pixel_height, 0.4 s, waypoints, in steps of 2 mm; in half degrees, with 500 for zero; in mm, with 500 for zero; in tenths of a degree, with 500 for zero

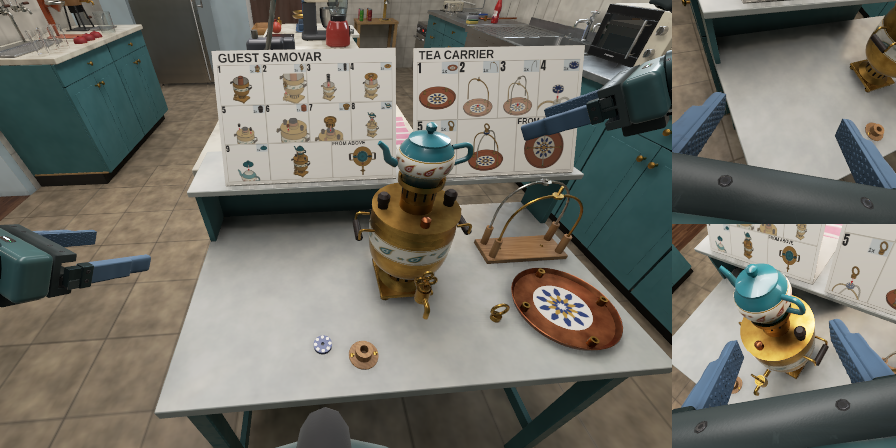R 292 169 423, -57 59 58, 71 0 70, 80. L -306 299 299, 36 58 73, 90 0 -44, 102. Base. Camera 1347, 0 64 76, 100 0 0

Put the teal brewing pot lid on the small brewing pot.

done
